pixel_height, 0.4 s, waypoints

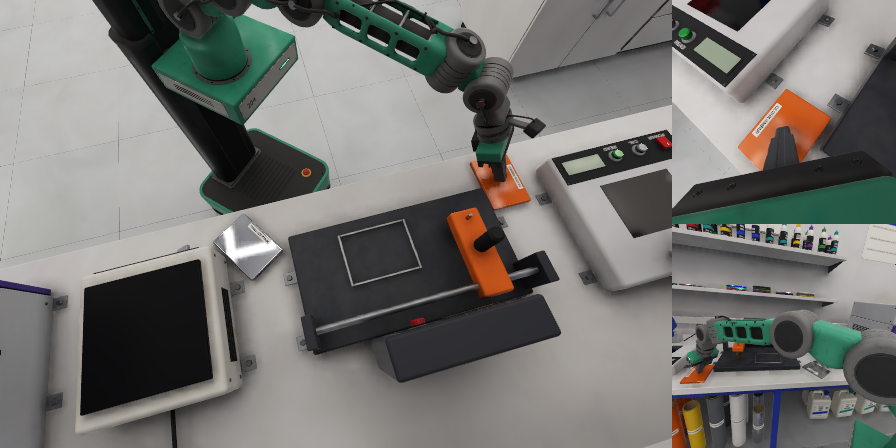R 387 667 381, 45 86 -22, -44 0 -90, 0. Camera 696, -2 93 36, 100 2 0

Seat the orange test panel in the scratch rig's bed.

R485154025501500500500
